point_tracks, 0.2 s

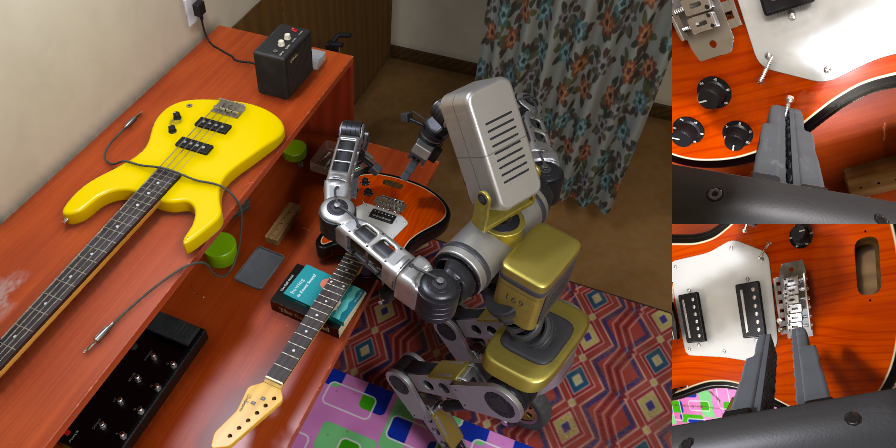R 192 -135 1766, -41 69 59, 35 -48 80, 14. L 44 -88 1836, 1 71 70, -82 41 -40, 2. Base. Camera 1368, -3 -68 -73
0: (427.8, 139.0, 1.695)
1: (404.2, 175.8, 1.752)
2: (407.6, 170.5, 1.780)
10: (351.0, 158.6, 1.751)
11: (347.7, 193.3, 1.831)
12: (353.9, 190.4, 1.840)
base: (0.000, 0.000, 0.000)

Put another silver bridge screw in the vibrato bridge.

0: (427.7, 139.1, 1.695)
1: (404.1, 175.9, 1.752)
2: (407.5, 170.6, 1.780)
10: (347.1, 159.8, 1.729)
11: (347.0, 193.5, 1.814)
12: (351.8, 189.6, 1.823)
